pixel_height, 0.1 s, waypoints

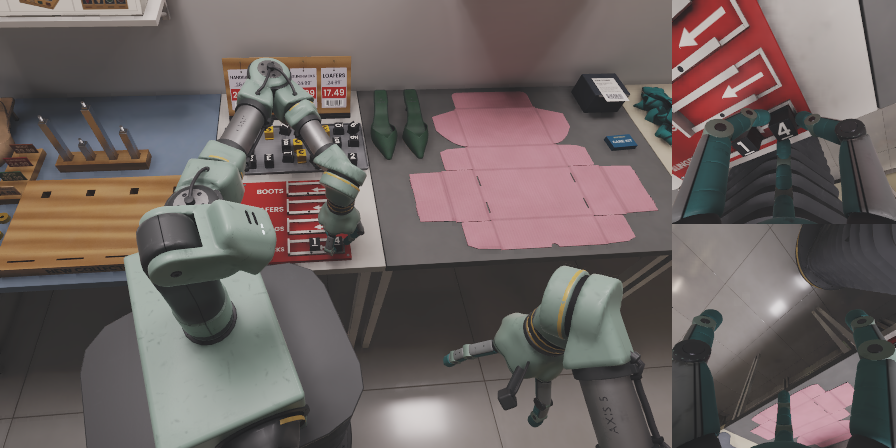R 287 661 185, 0 100 0, -39 0 92, 142, tips 0 -82 147, 71 41 147, -71 41 147. L 36 876 545, -1 100 0, 99 1 11, 34, tips 0 24 146, 23 -13 147, -21 -12 147. Base. Camera 915, 3 83 56, 100 -4 0

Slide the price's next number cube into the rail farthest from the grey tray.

R502366255500500500500 L336240040500500500502t500502500i499500500m498499500 B500500500
